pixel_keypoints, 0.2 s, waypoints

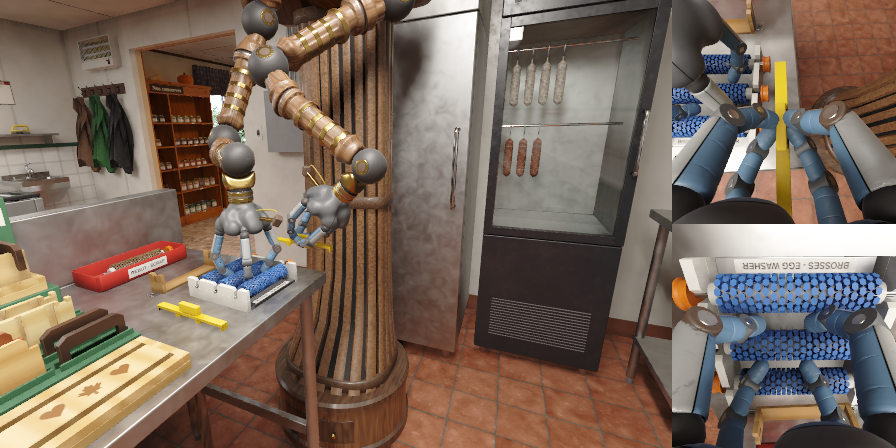R -227 120 900, 2 97 26, -96 9 -26, 65, tips 0 -42 178, 45 0 180, 0 43 180, -42 0 179. L -99 31 952, -62 58 52, -9 -72 69, 9, tips 0 12 176, 15 -6 175, 5 -16 174, -10 3 175. Base. Camera 390, -3 -96 -26

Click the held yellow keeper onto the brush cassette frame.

R407497498430560500393567498t500500500i501497500m496500500r499500500 L490476500463512497463519503t508469474i460525463m475534471r534478470 B500500500
